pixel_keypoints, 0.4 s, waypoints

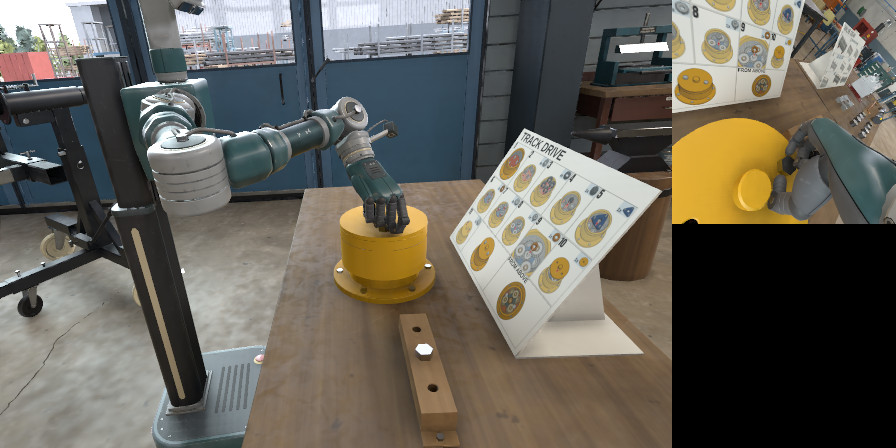R 92 14 766, 5 91 40, 54 31 -78, 17, tips 17 24 107, 17 70 108, 6 43 73, -10 41 63, -21 39 58. Base. Camera 453, -6 -91 -40

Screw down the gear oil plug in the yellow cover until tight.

R547419496536510482558510511t500500500i500500500m500500500r500500503l500500501 B500500499
